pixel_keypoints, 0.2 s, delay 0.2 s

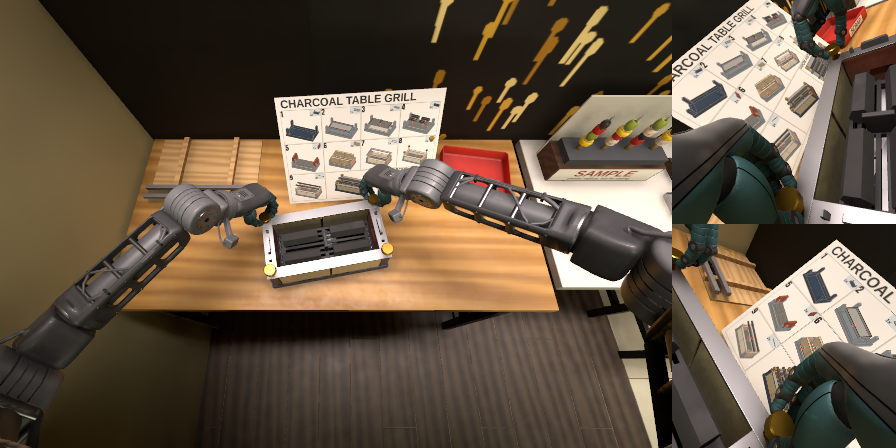R 97 -65 788, -1 39 92, -64 -71 29, 18, tips 12 30 124, 25 63 125, 5 63 125, -10 41 57. L -177 -18 767, 2 38 92, -64 71 -29, 19, tips 16 -29 124, 24 -63 125, 7 -64 125, -10 -41 57. Base. Head 1 66. Camera 823, 0 -40 -91

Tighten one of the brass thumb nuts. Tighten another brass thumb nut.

R543422500539465502535455498t509533486i496485495m500485493r499502498 L415453501424492504431484497t501467486i498516495m498517492r500498498 B500500500 E500500
